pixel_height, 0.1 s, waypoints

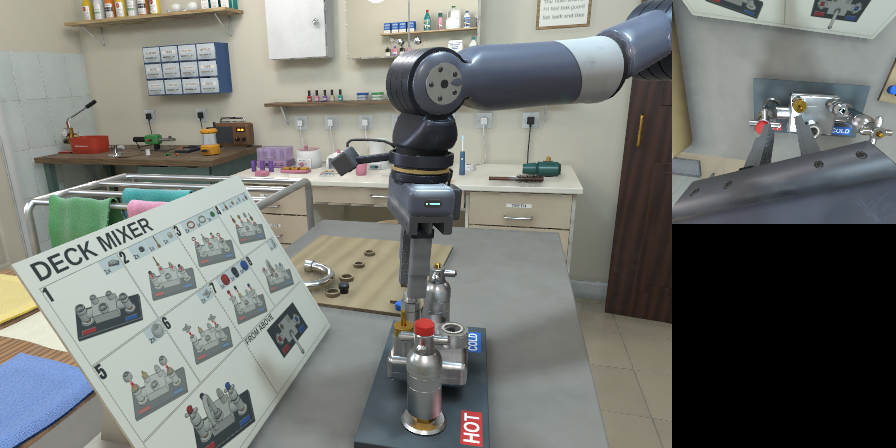R 80 235 548, -7 100 -1, -10 0 100, 32. Base. Camera 416, -1 28 96, 100 4 0

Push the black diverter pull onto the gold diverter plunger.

R378256172500495503500 B500501500
